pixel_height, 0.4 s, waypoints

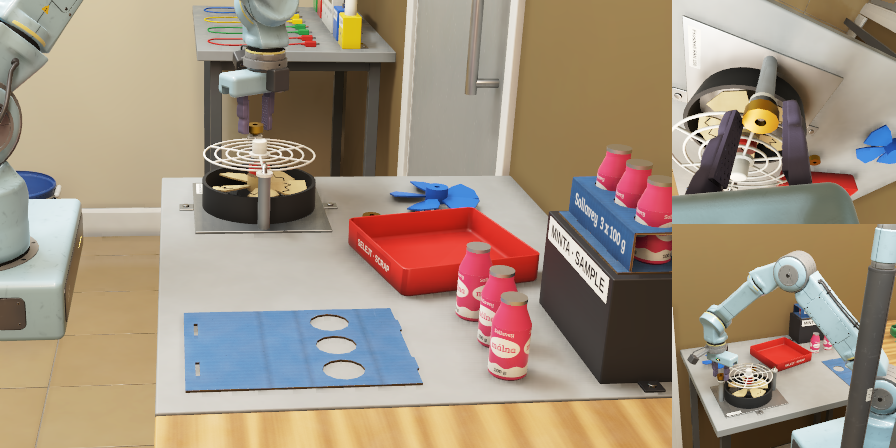R -99 465 1753, 0 100 0, 75 1 67, 36. Base. Camera 572, 1 34 94, 100 -4 0

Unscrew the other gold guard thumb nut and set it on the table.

R265124107499607500500 B500500500
